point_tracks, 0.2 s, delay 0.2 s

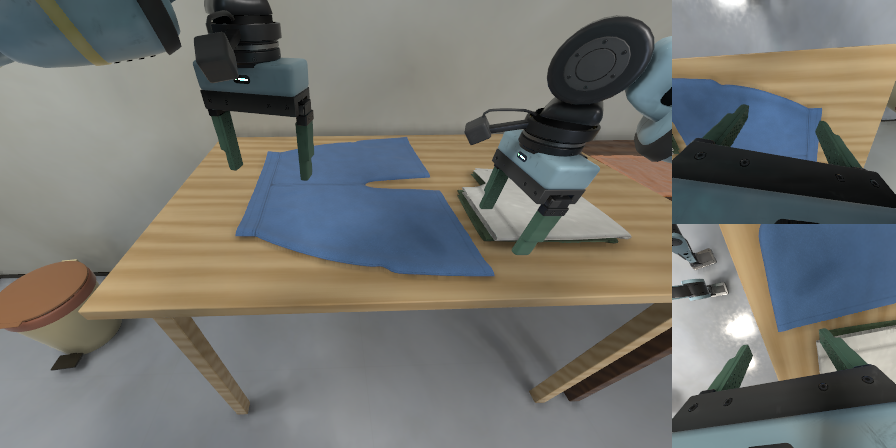R 256 -3 385, 0 76 65, -1 -65 76, 94. L -90 -81 344, -1 76 65, -97 -17 19, 94. Base. Head 0 40. Camera 1150, 0 -77 -64
0: (546.2, 145.3, 0.307)
1: (524.9, 248.2, 0.342)
2: (486.0, 199.4, 0.429)
10: (249.6, 59.1, 0.266)
11: (231.0, 158.3, 0.355)
12: (308.3, 168.8, 0.333)
base: (0.000, 0.000, 0.000)
head: (0.001, 0.698)

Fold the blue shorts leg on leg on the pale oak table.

0: (541.7, 153.8, 0.314)
1: (518.1, 250.8, 0.354)
2: (484.6, 205.4, 0.432)
10: (234.3, 78.9, 0.300)
11: (229.3, 161.4, 0.397)
12: (281.4, 179.0, 0.359)
head: (0.000, 0.697)
